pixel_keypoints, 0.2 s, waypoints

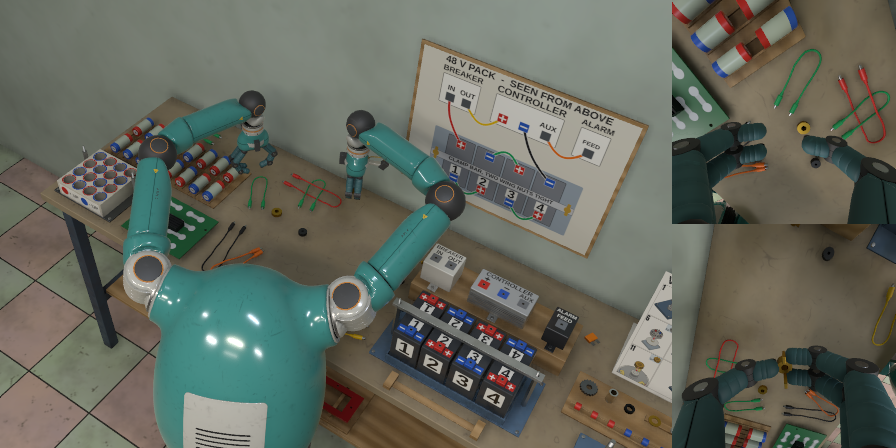R 49 -87 1994, -5 68 73, -13 72 -69, 5, tips 0 -14 129, 12 9 130, -12 9 130. L -238 -160 2126, -6 68 73, 92 -25 31, 33, tips 0 26 129, 12 -25 130, -12 -24 130. Base. Camera 1603, 5 -68 -73

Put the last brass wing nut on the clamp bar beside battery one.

R520402500516447499516454501t500504498i500497498m500495497 L417369500426413500409419500t500500500i500500500m500500500 B489484483
